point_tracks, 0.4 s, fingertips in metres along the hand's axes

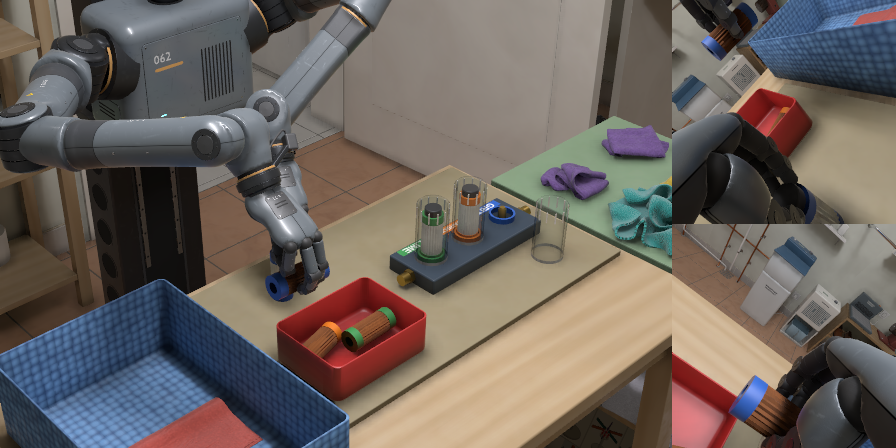R -55 74 1627, 1 84 54, 65 40 -64, 30, tips 16 24 123, 26 70 125, 6 70 124, -13 42 57. L -95 34 1877, -1 86 51, -34 -48 81, 19, tips 16 -29 123, 25 -63 125, 6 -65 124, -14 -43 56. Base. Camera 1990, -1 -84 -54
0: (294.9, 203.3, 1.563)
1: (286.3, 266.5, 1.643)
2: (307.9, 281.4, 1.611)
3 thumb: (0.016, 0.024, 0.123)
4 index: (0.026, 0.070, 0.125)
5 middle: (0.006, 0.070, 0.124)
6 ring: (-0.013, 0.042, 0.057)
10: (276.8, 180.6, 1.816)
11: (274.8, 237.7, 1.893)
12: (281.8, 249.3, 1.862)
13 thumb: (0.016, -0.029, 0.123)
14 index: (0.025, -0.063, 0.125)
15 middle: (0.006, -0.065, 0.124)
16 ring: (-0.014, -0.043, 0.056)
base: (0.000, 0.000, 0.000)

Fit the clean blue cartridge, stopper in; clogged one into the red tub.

0: (295.4, 205.0, 1.561)
1: (289.8, 270.1, 1.637)
2: (305.1, 280.8, 1.614)
3 thumb: (0.022, 0.066, 0.104)
4 index: (0.024, 0.047, 0.117)
5 middle: (0.006, 0.049, 0.115)
6 ring: (-0.013, 0.041, 0.057)
10: (278.1, 164.3, 1.799)
11: (277.1, 224.3, 1.871)
12: (281.4, 231.4, 1.852)
13 thumb: (0.023, -0.070, 0.102)
14 index: (0.023, -0.040, 0.115)
15 middle: (0.006, -0.043, 0.113)
16 ring: (-0.013, -0.042, 0.056)
